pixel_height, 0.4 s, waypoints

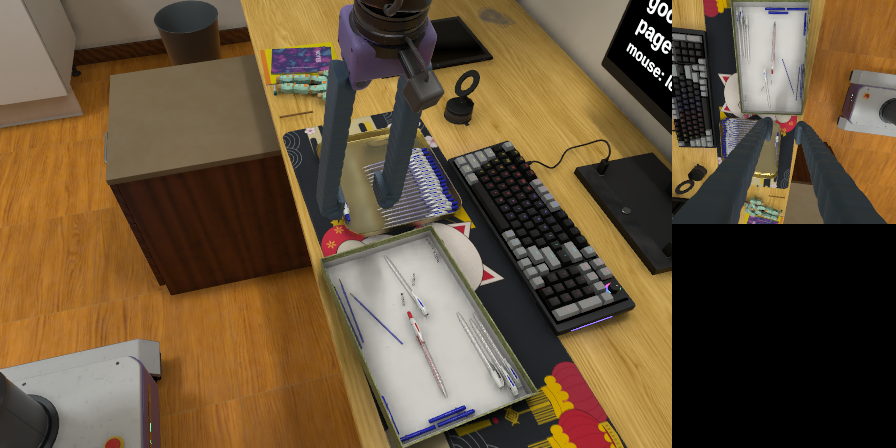R 29 532 491, -5 97 23, -97 1 -26, 50. Camera 725, -1 77 63, 100 1 0

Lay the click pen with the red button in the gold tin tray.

R431286136459498489500
